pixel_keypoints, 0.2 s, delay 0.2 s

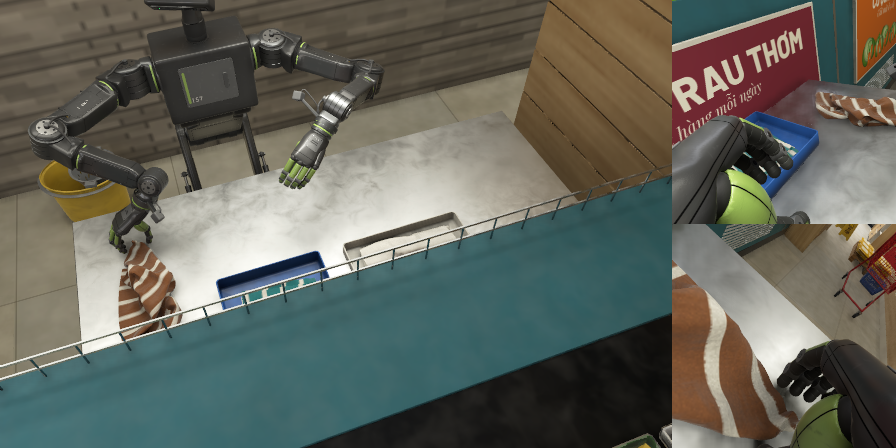R -572 57 1638, 1 64 77, -91 33 -26, 55, tips 15 12 124, 21 82 125, 4 82 125, -13 83 121, -27 84 109. L -129 -132 1531, -48 62 61, 25 -57 78, 41, tips 15 -19 124, 21 -75 126, 4 -75 125, -12 -76 122, -28 -77 109. Base. Camera 2164, -2 -64 -77

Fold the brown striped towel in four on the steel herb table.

R288490502313524501289536502t500500500i500500500m500500500r500500500l500501500 L471377500455416502448435498t500499500m500501500r500501500l500500500 B500500500
